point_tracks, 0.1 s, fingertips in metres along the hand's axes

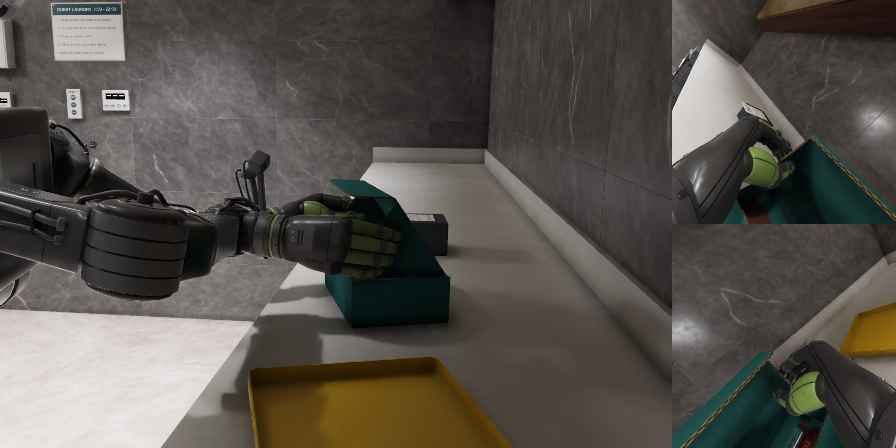R 68 22 928, 89 15 44, 44 0 -90, 12, tips 15 34 124, 21 64 127, 4 58 125, -12 58 121, -27 56 109. L 42 -13 1112, 98 15 -14, -19 37 -91, 0, tips 16 -39 124, 24 -55 125, 7 -52 125, -10 -43 56, -22 -42 50. Base. Camera 319, 1 -98 -19
0: (305.8, 226.7, 0.876)
1: (378.6, 238.9, 0.942)
2: (390.1, 239.4, 0.914)
3 thumb: (0.015, 0.034, 0.124)
4 index: (0.021, 0.064, 0.127)
5 middle: (0.004, 0.058, 0.125)
6 ring: (-0.012, 0.058, 0.121)
7 little: (-0.027, 0.056, 0.109)
10: (290.5, 205.0, 1.129)
11: (359.5, 217.6, 1.103)
12: (361.3, 213.2, 1.121)
13 thumb: (0.016, -0.039, 0.124)
14 index: (0.024, -0.055, 0.125)
15 middle: (0.007, -0.052, 0.125)
16 ring: (-0.010, -0.043, 0.056)
17 little: (-0.022, -0.042, 0.050)
base: (0.000, 0.000, 0.000)

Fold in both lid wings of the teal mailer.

0: (305.3, 226.8, 0.875)
1: (377.2, 240.0, 0.943)
2: (390.1, 240.5, 0.911)
3 thumb: (0.015, 0.032, 0.125)
4 index: (0.021, 0.066, 0.126)
5 middle: (0.004, 0.063, 0.125)
6 ring: (-0.012, 0.062, 0.121)
7 little: (-0.027, 0.063, 0.109)
10: (291.3, 207.0, 1.129)
11: (360.0, 220.6, 1.103)
12: (362.0, 216.2, 1.121)
13 thumb: (0.013, -0.051, 0.119)
14 index: (0.022, -0.047, 0.122)
15 middle: (0.006, -0.047, 0.123)
